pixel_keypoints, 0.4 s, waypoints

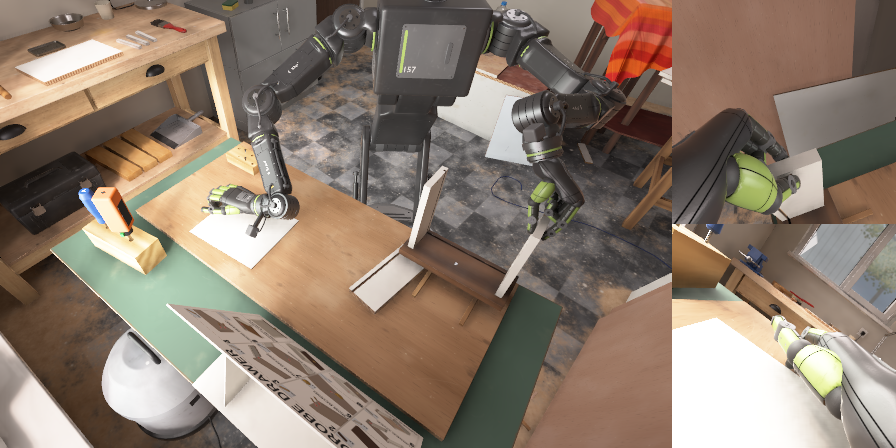R -321 -24 1063, -53 41 75, -74 -65 -17, 0, tips 64 96 80, 23 80 105, 5 85 111, -13 78 105, -32 69 91. L 392 13 708, -27 86 43, -81 -44 38, 1, tips 16 -35 124, 16 -58 126, 7 -45 63, -10 -43 56, -22 -42 51. Base. Camera 1594, 1 -67 -74

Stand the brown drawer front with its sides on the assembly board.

R406461493396493494390486494t500500500i500500500m500494500r500498501l500500500 L735423500697506498706511501t507462479i510543472m500501501r500501500l501500500 B500500500
